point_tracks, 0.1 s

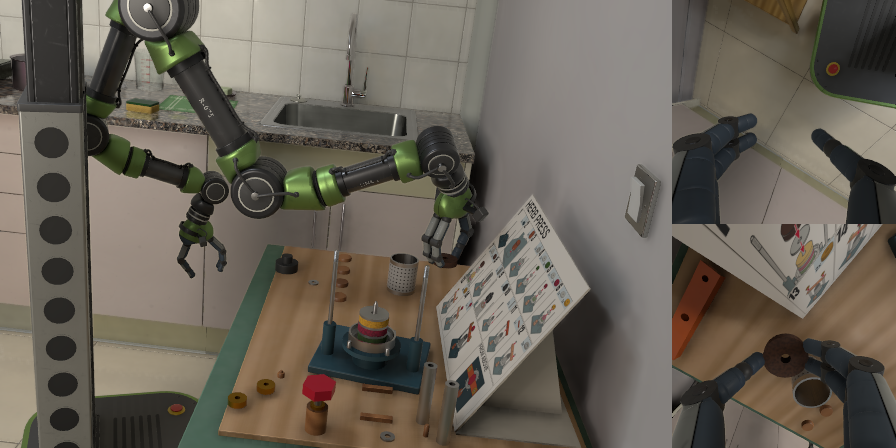R 223 64 1501, -9 93 34, -76 16 -63, 41, tips 0 -29 145, 12 28 146, -12 28 147. L -356 122 2027, 15 89 42, -94 26 -23, 59, tips 0 39 145, 12 -37 146, -12 -37 146. Base. Camera 1500, 9 -93 -35
0: (453.9, 198.4, 1.460)
1: (455.3, 251.9, 1.520)
2: (435.2, 257.4, 1.482)
3: (0.000, -0.029, 0.145)
4: (0.012, 0.028, 0.146)
5: (-0.012, 0.028, 0.147)
10: (194.7, 228.6, 1.977)
11: (190.4, 271.8, 2.018)
12: (218.9, 263.8, 2.036)
13: (0.000, 0.039, 0.145)
14: (0.012, -0.037, 0.146)
15: (-0.012, -0.037, 0.146)
base: (0.000, 0.000, 0.000)

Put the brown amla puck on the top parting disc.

0: (440.3, 198.4, 1.403)
1: (439.6, 254.8, 1.458)
2: (422.6, 258.7, 1.431)
3: (0.000, -0.021, 0.143)
4: (0.012, 0.021, 0.145)
5: (-0.012, 0.021, 0.145)
10: (194.8, 228.6, 1.976)
11: (190.4, 271.8, 2.018)
12: (218.9, 263.8, 2.036)
14: (0.012, -0.038, 0.147)
15: (-0.012, -0.038, 0.147)
